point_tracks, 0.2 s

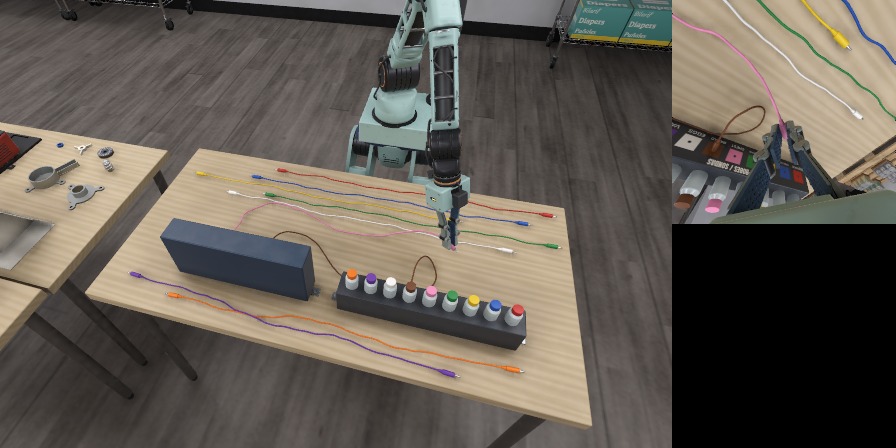R 305 43 1061, 19 81 55, 84 -43 34, 11. Base. Camera 936, -3 -66 -75
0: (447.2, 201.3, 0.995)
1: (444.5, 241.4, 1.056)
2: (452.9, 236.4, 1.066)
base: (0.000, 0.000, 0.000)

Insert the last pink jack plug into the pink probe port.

0: (443.6, 206.1, 0.984)
1: (440.4, 245.9, 1.047)
2: (446.8, 243.4, 1.052)
